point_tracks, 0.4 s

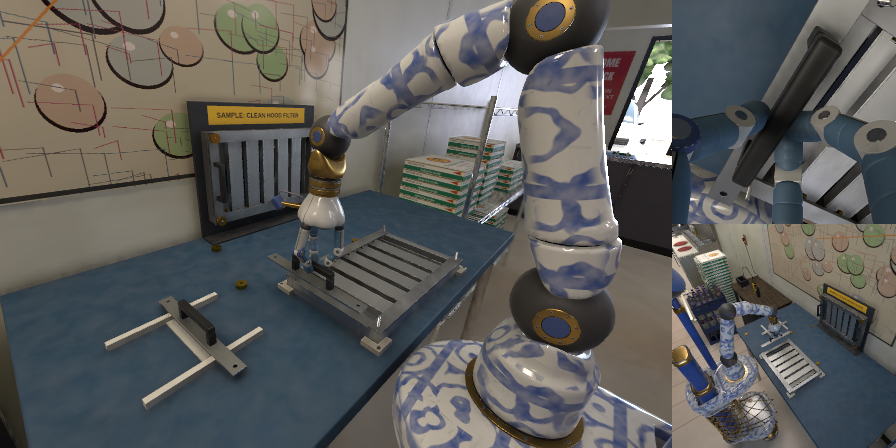R -41 81 622, -12 93 34, 66 -17 73, 8, tips 0 -18 146, 7 7 143, -5 7 144. Base. Camera 1301, 7 -92 -39
0: (321.2, 206.8, 0.582)
1: (309.8, 264.6, 0.612)
2: (319.5, 260.9, 0.632)
3: (0.000, -0.018, 0.146)
4: (0.007, 0.007, 0.143)
5: (-0.005, 0.007, 0.144)
base: (0.000, 0.000, 0.000)

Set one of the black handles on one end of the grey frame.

0: (342.4, 212.4, 0.594)
1: (331.4, 268.4, 0.626)
2: (337.8, 265.8, 0.641)
3: (0.000, -0.004, 0.139)
4: (-0.002, -0.001, 0.137)
5: (0.005, -0.003, 0.136)
